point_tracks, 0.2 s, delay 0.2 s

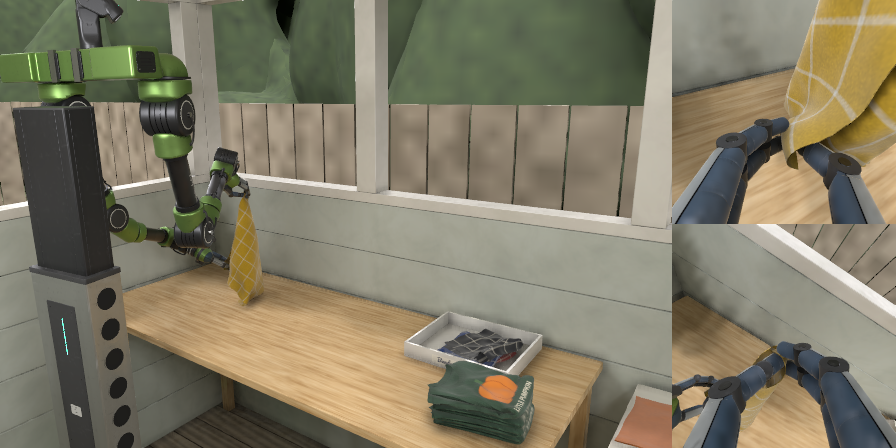R -357 -118 2172, 42 37 83, 88 -40 -27, 0, tips 0 -7 146, 12 1 147, -12 4 148. L -440 171 2290, 77 43 48, 41 25 -88, 0, tips 0 9 147, 12 -3 147, -12 -4 148. Base. Camera 1659, -2 -97 -25
0: (225.5, 179.5, 2.072)
1: (241.3, 193.9, 2.174)
2: (245.6, 191.8, 2.169)
3: (0.000, -0.007, 0.146)
4: (0.012, 0.001, 0.147)
5: (-0.012, 0.004, 0.148)
10: (202.1, 252.8, 2.233)
11: (228.5, 265.3, 2.282)
12: (227.3, 263.7, 2.299)
13: (0.000, 0.009, 0.147)
14: (0.012, -0.003, 0.147)
15: (-0.012, -0.004, 0.148)
base: (0.000, 0.000, 0.000)

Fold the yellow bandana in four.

0: (228.0, 179.8, 2.056)
1: (244.2, 194.8, 2.157)
2: (248.5, 192.7, 2.151)
3: (0.000, 0.004, 0.141)
4: (0.012, -0.006, 0.143)
5: (-0.012, -0.006, 0.143)
10: (197.6, 245.2, 2.225)
11: (223.5, 258.0, 2.279)
12: (222.3, 256.2, 2.296)
13: (0.000, -0.002, 0.142)
14: (0.012, 0.005, 0.144)
15: (-0.012, 0.005, 0.144)
